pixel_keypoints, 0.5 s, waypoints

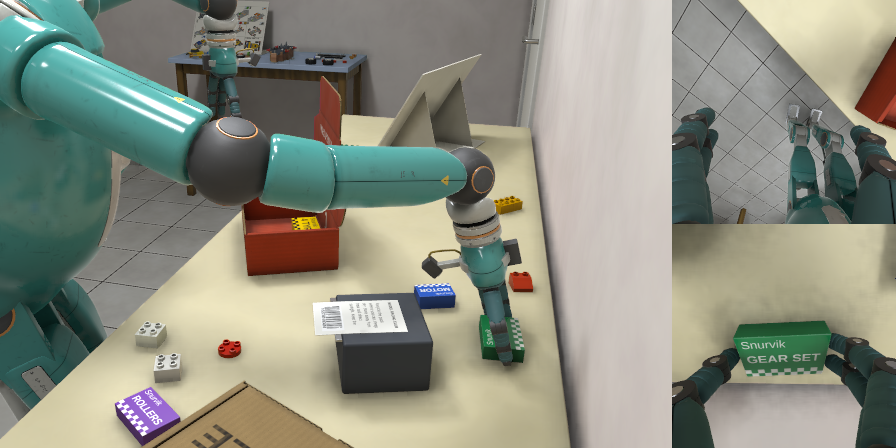R 230 149 855, 28 89 35, 14 -40 91, 83, tips 0 -53 146, 12 48 146, -12 48 147. L -238 -234 1333, -1 92 40, 45 36 -82, 126, tips 0 75 145, 12 -74 147, -12 -74 147. Base. Camera 498, 1 -92 -40

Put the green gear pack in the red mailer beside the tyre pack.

R645545500665682513660634488t500513500i500487500m500487500 Lt500500500i500501500m500500500 B500500500
